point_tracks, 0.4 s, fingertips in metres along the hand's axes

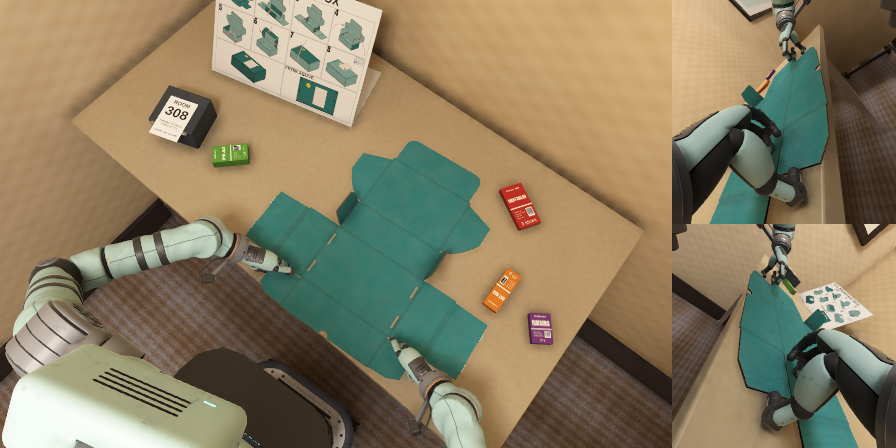R 140 290 1108, -13 14 98, -48 -87 6, 29, tips 11 10 91, 13 68 91, 5 37 63. L -134 113 1181, 27 40 88, -95 -6 32, 29, tips 12 -10 91, 13 -68 91, 5 -37 63. Base. Camera 1144, -1 -37 -93
0: (415.5, 364.5, 0.990)
1: (405.5, 367.2, 1.107)
2: (394.3, 346.9, 1.110)
3 thumb: (0.011, 0.010, 0.091)
4 index: (0.013, 0.068, 0.091)
5 middle: (0.005, 0.037, 0.063)
10: (255.5, 254.0, 1.076)
11: (267.1, 271.0, 1.189)
12: (286.6, 272.8, 1.173)
13 thumb: (0.012, -0.010, 0.091)
14 index: (0.013, -0.068, 0.091)
15 middle: (0.005, -0.037, 0.063)
base: (0.000, 0.000, 0.000)

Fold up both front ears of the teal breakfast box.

0: (414.9, 363.1, 0.986)
1: (404.6, 365.5, 1.103)
2: (393.5, 345.3, 1.106)
3 thumb: (0.014, 0.011, 0.090)
5 middle: (0.004, 0.037, 0.062)
10: (256.3, 253.7, 1.071)
11: (268.3, 271.0, 1.184)
12: (287.7, 272.7, 1.168)
13 thumb: (0.013, -0.011, 0.090)
15 middle: (0.004, -0.037, 0.062)
